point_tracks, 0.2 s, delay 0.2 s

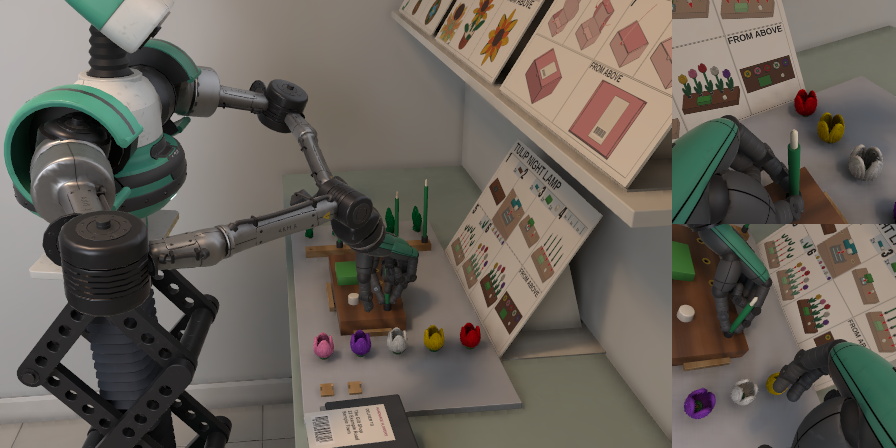R 72 113 1141, 2 92 40, 65 -32 69, 47, tips 15 16 125, 24 77 125, 6 78 126, -10 40 66, -21 39 59. L 95 134 1318, 1 99 -16, -99 2 11, 0, tips 17 -37 124, 17 -56 125, 7 -45 63, -10 -43 56, -22 -42 51. Base. Camera 723, -2 -91 -40
0: (380.3, 225.3, 1.093)
1: (367.1, 302.5, 1.118)
2: (392.6, 286.2, 1.165)
3: (0.015, 0.016, 0.125)
4: (0.024, 0.077, 0.125)
5: (0.006, 0.078, 0.126)
6: (-0.010, 0.040, 0.066)
7: (-0.021, 0.039, 0.059)
10: (385.5, 231.4, 1.336)
11: (381.2, 296.0, 1.319)
12: (392.1, 295.9, 1.317)
13: (0.017, -0.037, 0.124)
14: (0.017, -0.056, 0.125)
15: (0.007, -0.045, 0.063)
16: (-0.010, -0.043, 0.056)
17: (-0.022, -0.042, 0.051)
base: (0.000, 0.000, 0.000)

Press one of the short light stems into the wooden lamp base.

0: (381.3, 225.9, 1.093)
1: (367.9, 303.1, 1.118)
2: (393.4, 286.7, 1.165)
3: (0.016, 0.015, 0.125)
5: (0.006, 0.079, 0.125)
7: (-0.021, 0.040, 0.058)
10: (385.8, 234.5, 1.339)
11: (381.2, 299.0, 1.322)
12: (392.3, 299.0, 1.320)
13: (0.016, -0.047, 0.121)
14: (0.018, -0.047, 0.122)
16: (-0.010, -0.043, 0.055)
17: (-0.021, -0.041, 0.051)
